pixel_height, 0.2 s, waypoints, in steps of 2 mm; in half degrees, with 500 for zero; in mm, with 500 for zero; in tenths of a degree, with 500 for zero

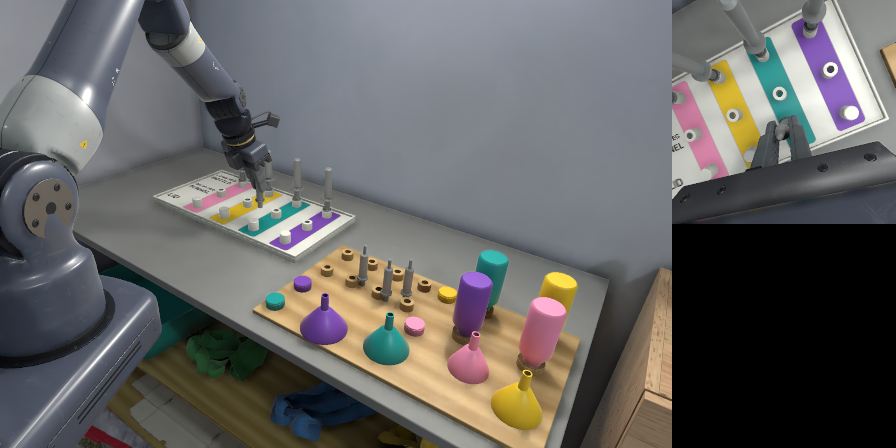R -162 447 1013, 24 94 25, 73 -1 -68, 15. Base. Camera 1326, 2 47 88, 100 -4 0

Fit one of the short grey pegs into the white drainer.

R246176440500490500485
